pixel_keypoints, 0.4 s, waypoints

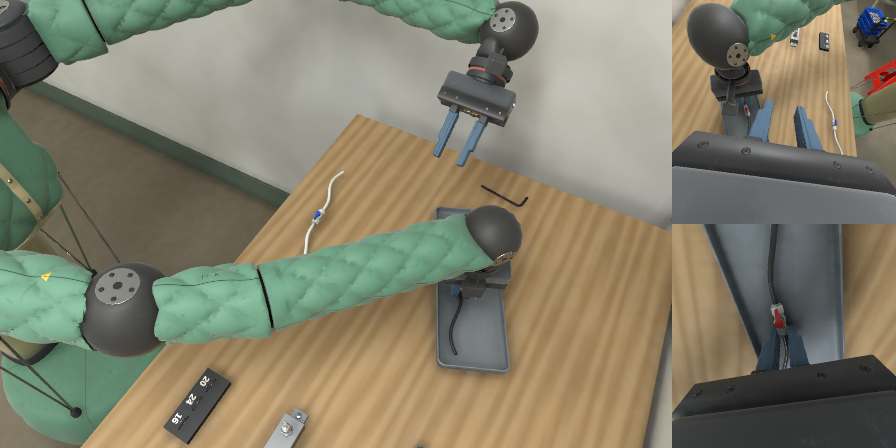R 229 122 895, 2 51 86, 99 9 -8, 13. L 186 -113 794, -41 91 12, -84 -42 33, 30. Camera 812, -1 -60 -80

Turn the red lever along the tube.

R638554501618596501630598502 L645291500
